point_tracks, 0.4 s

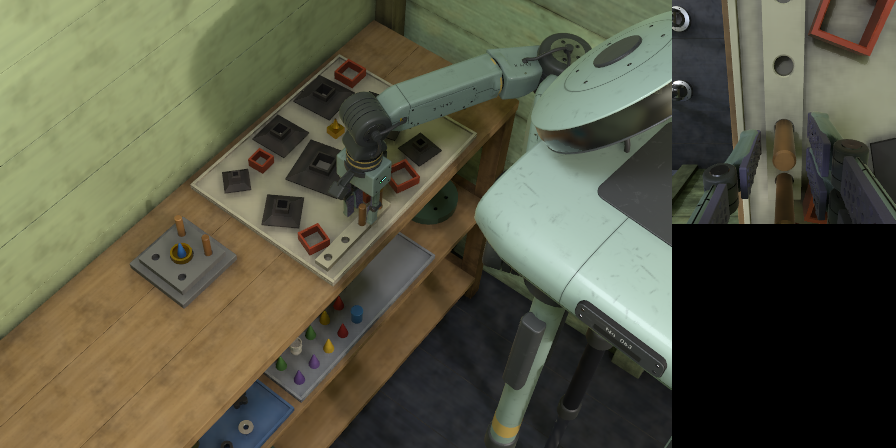R 49 -28 1788, 0 59 81, -77 -52 38, 32. Base. Camera 2247, -1 -58 -81
0: (362.8, 166.8, 1.691)
1: (372.5, 215.2, 1.778)
2: (350.7, 200.8, 1.798)
base: (0.000, 0.000, 0.000)

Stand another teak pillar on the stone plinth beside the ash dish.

0: (362.8, 166.9, 1.691)
1: (365.8, 210.8, 1.784)
2: (357.3, 205.3, 1.792)
